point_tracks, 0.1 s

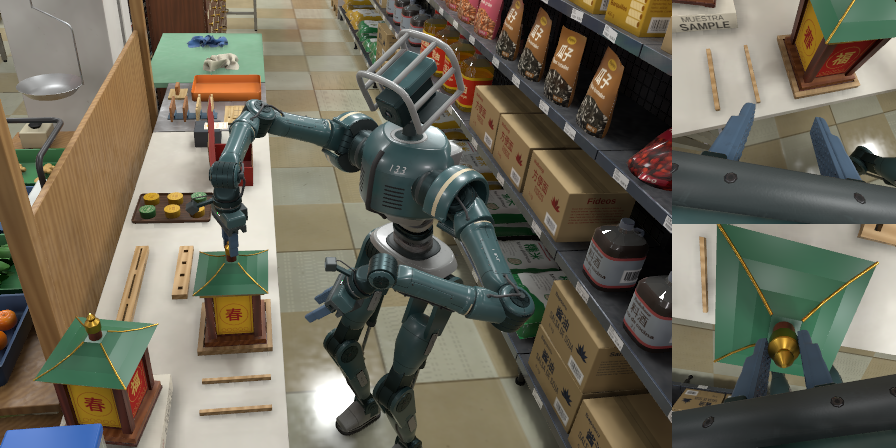R -265 60 1497, -4 83 55, -52 -49 71, 29. L -47 196 1386, -70 45 55, 30 -51 81, 58. Base. Camera 1154, 4 -84 -55
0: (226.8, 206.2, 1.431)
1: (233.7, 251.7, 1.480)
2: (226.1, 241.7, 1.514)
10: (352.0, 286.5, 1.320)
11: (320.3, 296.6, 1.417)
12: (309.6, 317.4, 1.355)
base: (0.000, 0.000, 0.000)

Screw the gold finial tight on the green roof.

0: (226.7, 206.2, 1.431)
1: (232.5, 250.7, 1.483)
2: (227.2, 242.6, 1.511)
